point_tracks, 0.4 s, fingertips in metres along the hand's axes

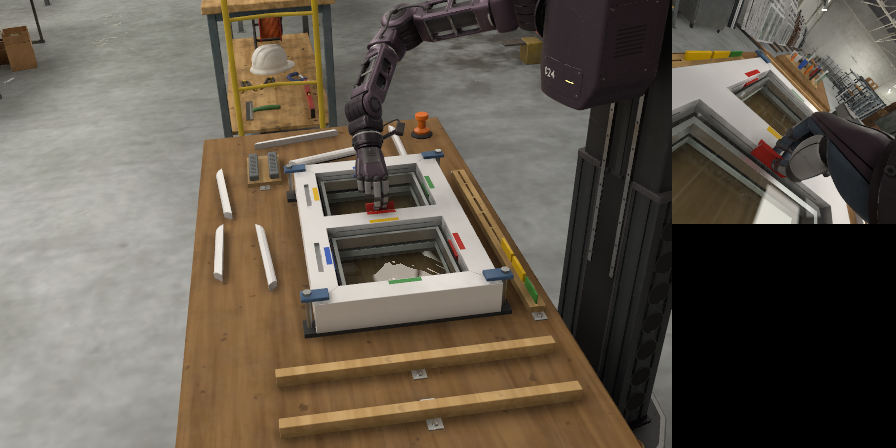R 91 -44 1501, 6 91 40, 10 40 -91, 0, tips 13 32 104, 21 45 105, 5 45 106, -9 35 47, -18 35 43. Base. Camera 1675, -5 -85 -52
0: (376.5, 147.4, 1.452)
1: (377.7, 200.5, 1.510)
2: (379.2, 204.0, 1.491)
3 thumb: (0.013, 0.032, 0.104)
4 index: (0.021, 0.045, 0.105)
5 middle: (0.005, 0.045, 0.106)
6 ring: (-0.009, 0.035, 0.047)
7 little: (-0.018, 0.035, 0.043)
base: (0.000, 0.000, 0.000)

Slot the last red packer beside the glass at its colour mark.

0: (377.7, 151.1, 1.449)
1: (378.5, 202.8, 1.511)
2: (380.0, 206.8, 1.494)
3 thumb: (0.015, 0.049, 0.097)
4 index: (0.018, 0.036, 0.102)
5 middle: (0.004, 0.037, 0.101)
7 little: (-0.018, 0.034, 0.043)
